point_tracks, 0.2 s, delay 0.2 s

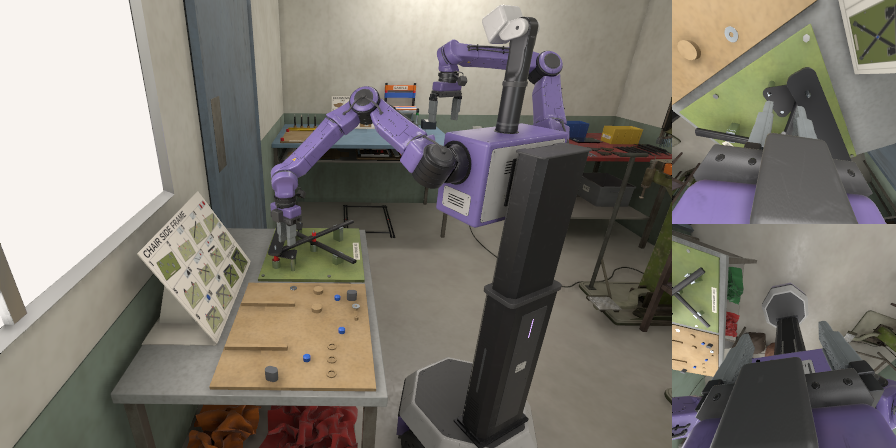R 387 -383 1425, -1 91 41, 88 -19 43, 94. L -160 51 1297, -1 91 42, -76 -28 59, 31. Base. Camera 702, 1 -91 -41
0: (446.6, 81.2, 1.375)
1: (430.1, 117.7, 1.400)
2: (454.3, 115.4, 1.449)
10: (284.6, 204.4, 1.247)
11: (280.8, 236.1, 1.312)
12: (291.5, 240.8, 1.282)
base: (0.000, 0.000, 0.000)

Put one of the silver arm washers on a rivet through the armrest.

0: (446.5, 81.3, 1.375)
1: (430.1, 117.7, 1.400)
2: (454.3, 115.4, 1.449)
10: (288.1, 217.1, 1.175)
11: (286.3, 249.2, 1.244)
12: (292.8, 256.3, 1.204)
